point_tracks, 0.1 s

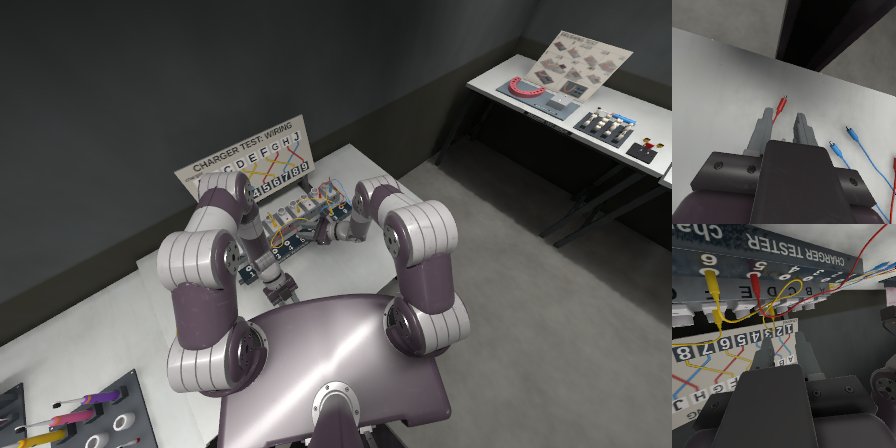R -127 24 871, -90 0 44, -25 82 -51, 32. L -148 292 786, 34 84 43, -74 52 -43, 32. Base. Camera 908, 0 -53 -85
0: (329.5, 229.8, 0.818)
1: (303.8, 223.8, 0.885)
2: (299.3, 235.2, 0.858)
10: (276.4, 282.5, 0.735)
11: (285.7, 313.0, 0.775)
12: (298.1, 302.8, 0.797)
base: (0.000, 0.000, 0.000)

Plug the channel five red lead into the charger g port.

0: (329.4, 229.8, 0.818)
1: (303.8, 223.8, 0.885)
2: (299.3, 235.2, 0.858)
10: (280.2, 285.1, 0.747)
11: (286.2, 315.4, 0.788)
12: (300.0, 307.8, 0.802)
